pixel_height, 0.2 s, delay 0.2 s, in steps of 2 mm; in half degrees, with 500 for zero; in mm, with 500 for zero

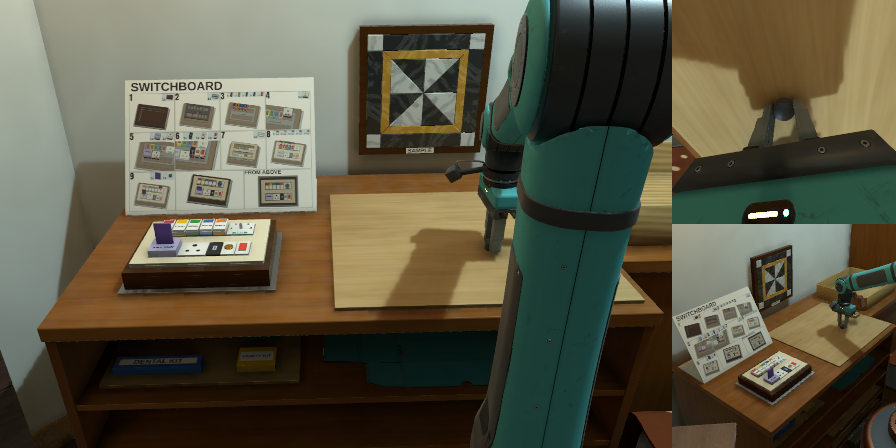R 293 513 926, 0 100 0, -3 0 100, 27. Camera 1318, 0 46 89, 100 1 0

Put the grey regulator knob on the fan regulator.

R491231412500500500473
